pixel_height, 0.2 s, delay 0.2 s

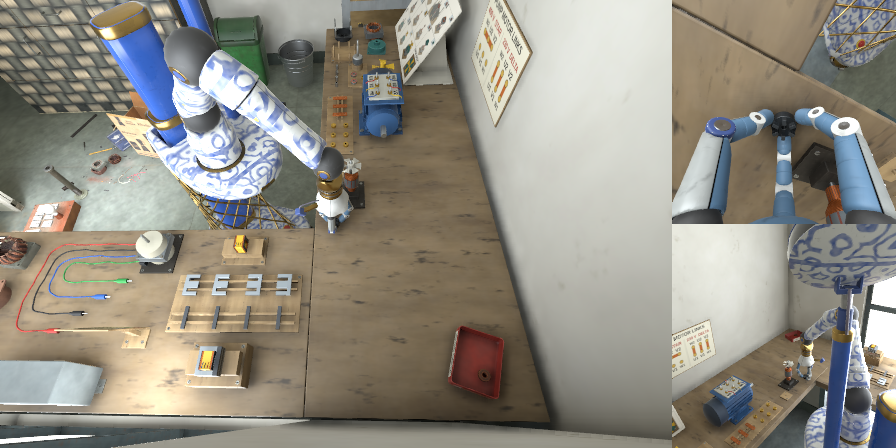R -48 796 484, 0 100 0, 8 0 100, 29, tips 0 -22 147, 20 11 147, -19 11 147. Base. Camera 812, -5 86 51, 100 5 0

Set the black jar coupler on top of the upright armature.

R333219022500500500483t500507498i491495497m510494496 B500500500
